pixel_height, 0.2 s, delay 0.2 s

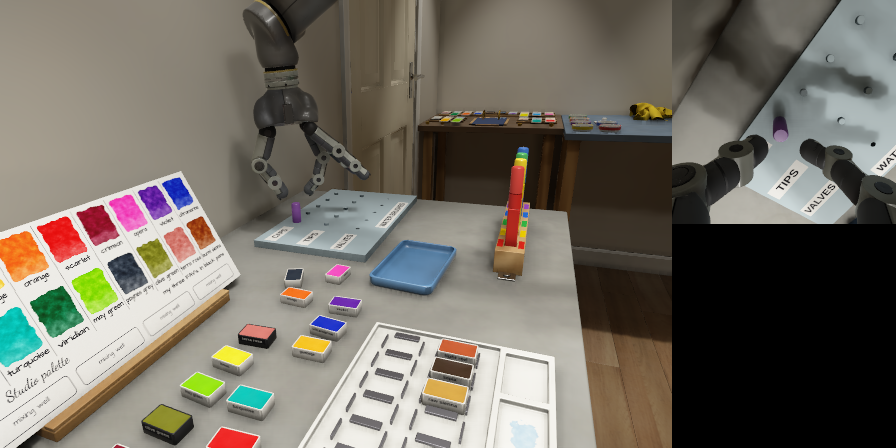R -84 217 819, 6 100 1, 98 -6 18, 28, tips 0 -27 176, 30 122 160, 0 25 178, -30 125 157. Base. Camera 302, -1 34 94, 100 4 0

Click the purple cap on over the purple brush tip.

R294185083500500501499t500500500i500504496m500500500r500500500
